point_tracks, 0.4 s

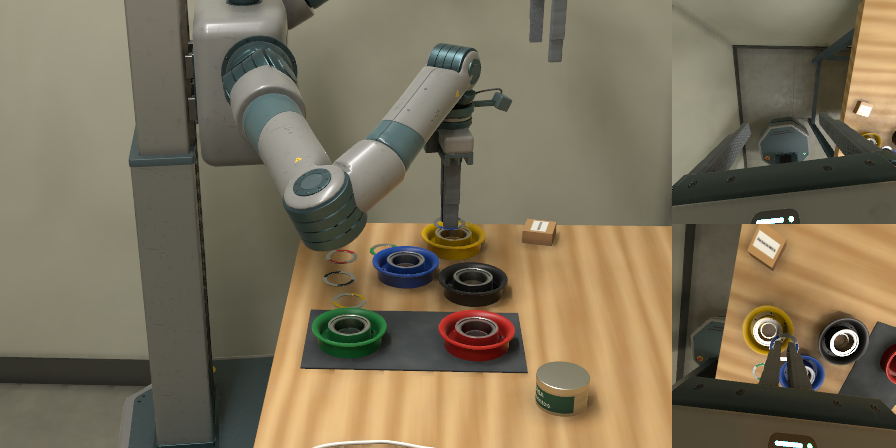R 190 -11 1871, 2 91 42, 9 42 -90, 12. L 400 -341 2140, 2 91 42, 10 41 -91, 128. Camera 845, -2 -91 -41
0: (450.2, 149.0, 1.820)
1: (446.8, 212.3, 1.885)
2: (450.2, 220.1, 1.857)
10: (548.2, -18.3, 2.090)
11: (554.8, 55.2, 2.073)
12: (534.3, 34.3, 2.207)

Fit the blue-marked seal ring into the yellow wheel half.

0: (454.2, 151.9, 1.863)
1: (450.5, 213.7, 1.928)
2: (454.1, 221.6, 1.898)
10: (547.8, -18.5, 2.092)
11: (554.5, 54.9, 2.075)
12: (534.0, 34.2, 2.209)
